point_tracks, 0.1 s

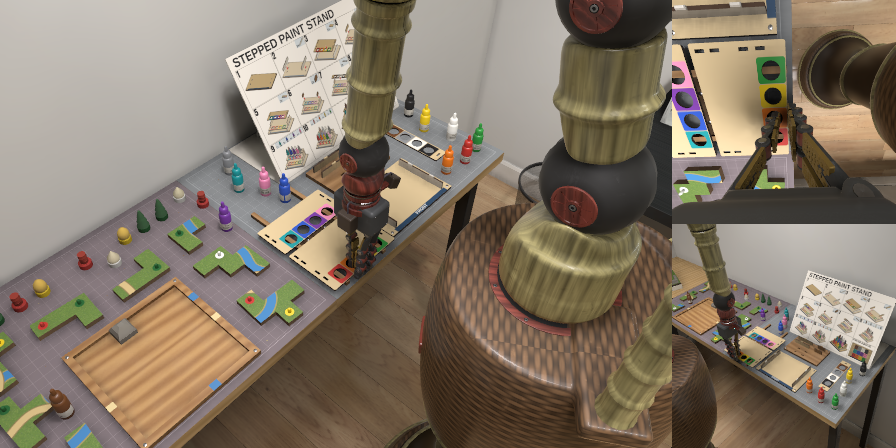R 44 75 1171, -1 69 72, 74 49 -46, 11. Base. Camera 1722, 0 -69 -72
0: (359.5, 218.8, 1.085)
1: (351.4, 257.6, 1.178)
2: (363.5, 265.9, 1.164)
base: (0.000, 0.000, 0.000)

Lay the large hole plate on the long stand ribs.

0: (359.7, 217.2, 1.082)
1: (353.6, 257.6, 1.173)
2: (361.3, 262.9, 1.164)
